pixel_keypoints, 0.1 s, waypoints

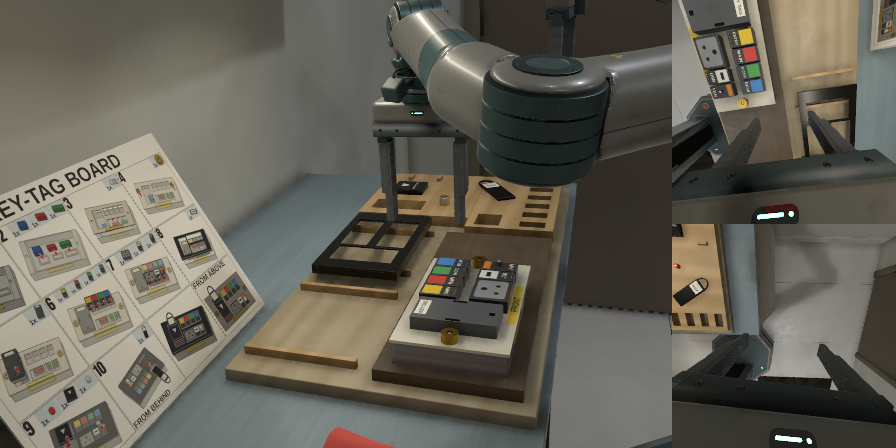R 483 -323 1438, 8 93 36, 46 -35 81, 128. L 130 -16 968, 9 93 36, -93 -5 36, 88. Base. Camera 469, -7 -93 -36

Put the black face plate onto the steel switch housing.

R725188500715284500728266500 L536351583508462578573466582 B500500500
